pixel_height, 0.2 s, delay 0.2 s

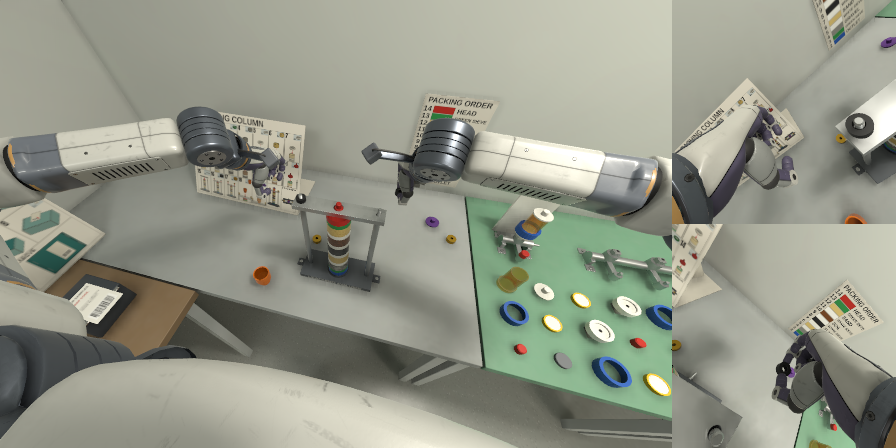R 153 399 410, 0 100 1, 13 -1 99, 8, tips 18 30 107, 18 62 108, 7 45 64, -10 42 58, -22 41 52. L -153 406 442, 1 100 1, -37 2 -93, 22, tips 16 -21 106, 17 -73 107, 6 -43 74, -10 -41 65, -22 -40 58. Base. Head 15 51. Camera 654, 0 78 63, 100 0 0

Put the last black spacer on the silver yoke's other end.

R388198307499513500496t500502499i501496498m500500500r500500500l500500500 L273211155499516502501t500501500i500500500m500500499r500500500l501500501 B500500500
